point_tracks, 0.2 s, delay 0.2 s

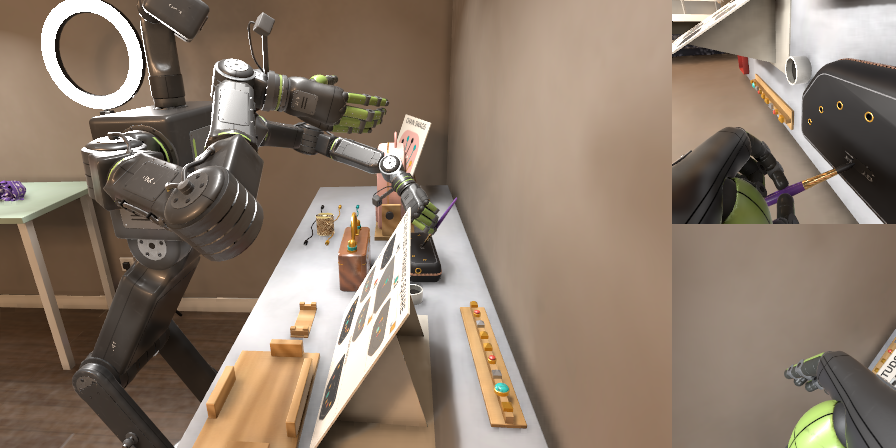R 37 -238 824, 63 -29 72, 73 53 -43, 96, tips 15 -12 123, 21 106 124, 4 106 125, -13 107 122, -28 104 102. L 277 16 1235, 79 61 5, 28 -43 86, 0, tips 17 -35 107, 19 -54 108, 7 -45 63, -10 -43 56, -22 -42 51. Base. Camera 577, -5 -94 -35
0: (311.3, 97.3, 0.738)
1: (332.2, 78.9, 0.849)
2: (380.5, 104.8, 0.799)
3: (0.015, -0.012, 0.123)
4: (0.021, 0.106, 0.124)
5: (0.004, 0.106, 0.125)
6: (-0.013, 0.107, 0.122)
7: (-0.028, 0.104, 0.102)
10: (402.6, 201.7, 1.228)
11: (437.5, 227.3, 1.243)
12: (436.9, 230.6, 1.226)
13: (0.017, -0.035, 0.107)
14: (0.019, -0.054, 0.108)
15: (0.007, -0.045, 0.063)
16: (-0.010, -0.043, 0.056)
17: (-0.022, -0.042, 0.051)
base: (0.000, 0.000, 0.000)

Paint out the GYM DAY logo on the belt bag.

0: (311.3, 97.5, 0.738)
1: (332.1, 78.9, 0.849)
2: (380.5, 104.8, 0.799)
10: (402.9, 203.6, 1.211)
11: (438.4, 229.6, 1.225)
12: (437.8, 232.9, 1.208)
13: (0.019, -0.044, 0.103)
14: (0.021, -0.044, 0.102)
16: (-0.011, -0.042, 0.057)
